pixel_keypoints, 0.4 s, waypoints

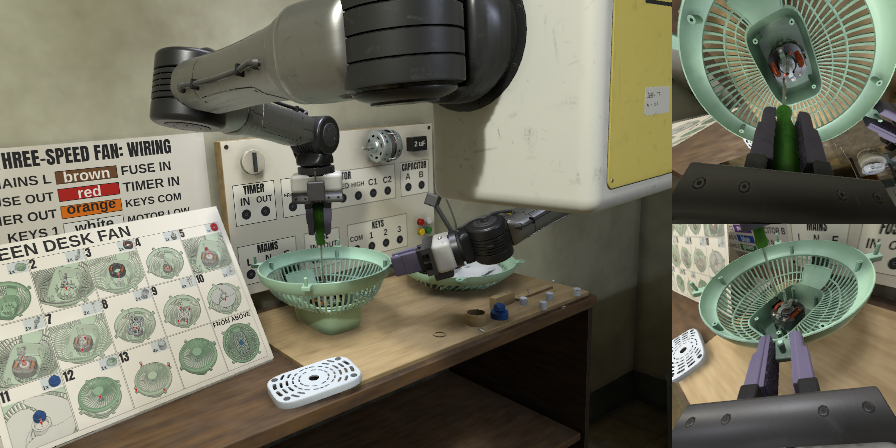R 123 76 1078, -93 28 25, 20 -21 96, 16. L -31 5 1080, 6 98 20, 100 -5 -3, 19. Base. Camera 431, -6 -98 -20

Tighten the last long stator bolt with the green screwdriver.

R624533500562560503563555497 L487413493496503505486508482
